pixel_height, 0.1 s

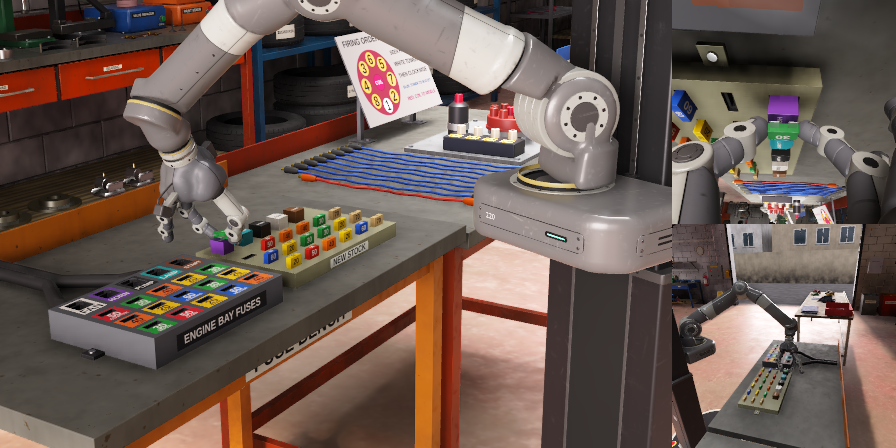R -208 527 1701, 28 87 42, -84 0 55, 26, tips 0 -27 176, 30 102 173, 0 23 178, -30 102 172. Base. Camera 563, 0 29 96, 100 2 0

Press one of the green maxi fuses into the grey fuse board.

R220230037500500500498i500500500r500500500 B500500500
